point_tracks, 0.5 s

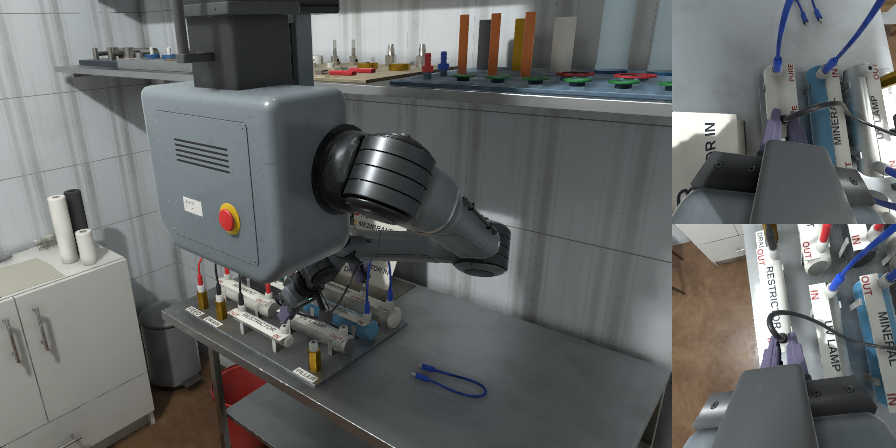R -119 220 1283, -41 63 65, 66 -28 69, 12. L 73 144 1458, 36 91 -20, -84 22 -50, 12. Base. Camera 1615, -3 -94 -35
0: (304.5, 286.1, 1.204)
1: (280.9, 316.3, 1.272)
2: (290.6, 311.0, 1.294)
10: (345.9, 235.3, 1.482)
11: (356.8, 276.9, 1.450)
12: (366.4, 273.7, 1.467)
base: (0.000, 0.000, 0.000)

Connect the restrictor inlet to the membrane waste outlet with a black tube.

0: (305.3, 295.2, 1.211)
1: (283.6, 323.7, 1.283)
2: (289.7, 320.2, 1.297)
10: (346.5, 243.2, 1.488)
11: (359.0, 284.3, 1.461)
12: (364.8, 282.3, 1.471)
